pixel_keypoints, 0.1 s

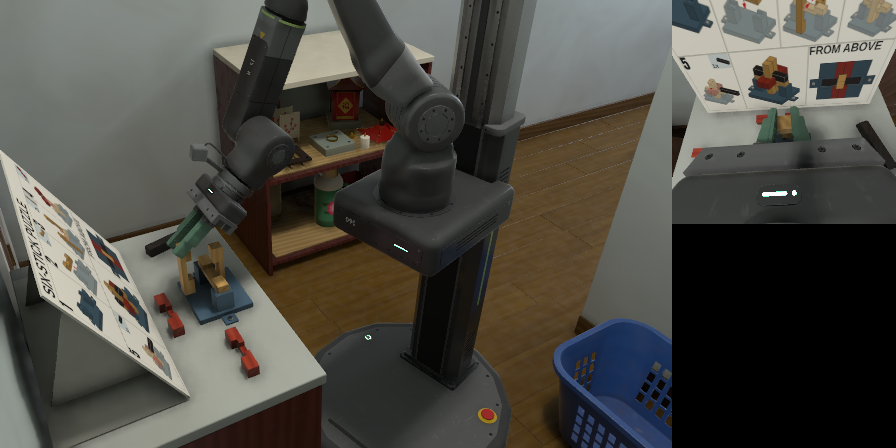R -264 37 1033, -66 75 1, -53 -48 70, 18. Camera 738, 3 -83 -55

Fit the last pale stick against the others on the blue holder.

R399457504354540511350531499
